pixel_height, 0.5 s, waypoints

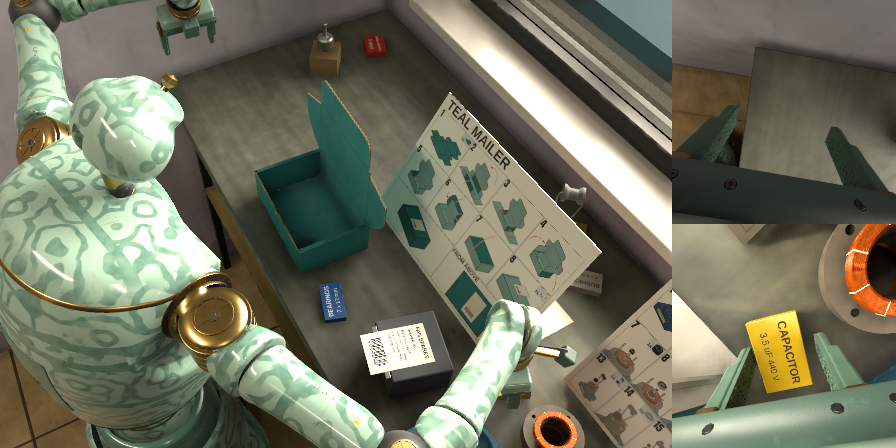R 307 1093 476, 18 98 0, 3 0 -100, 62. L -327 932 1216, -13 95 29, 91 0 42, 92. Base. Camera 1116, 0 80 60, 100 0 0

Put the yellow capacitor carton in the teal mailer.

R508384018500500500482 L188042184
